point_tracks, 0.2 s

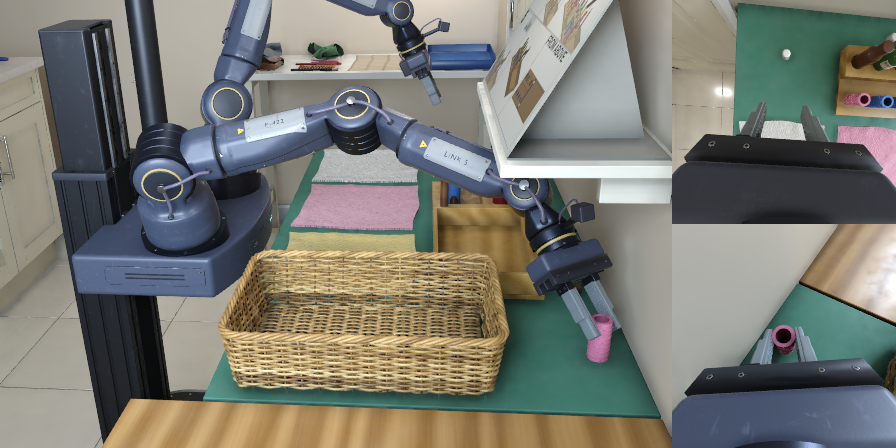R 375 145 1068, 38 86 -33, -87 21 -44, 29. L 242 -309 1841, 45 84 30, -12 39 -91, 49. Base. Camera 611, -4 -92 -39
0: (560.0, 251.4, 1.108)
1: (613.1, 321.1, 1.079)
2: (587.8, 330.7, 1.058)
10: (413.7, 51.0, 1.805)
11: (434.5, 99.2, 1.809)
12: (434.5, 92.5, 1.872)
base: (0.000, 0.000, 0.000)

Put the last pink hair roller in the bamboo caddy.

0: (558.1, 248.2, 1.110)
1: (610.9, 317.5, 1.079)
2: (587.5, 326.4, 1.059)
10: (413.8, 51.0, 1.804)
11: (434.6, 99.3, 1.809)
12: (434.6, 92.5, 1.872)
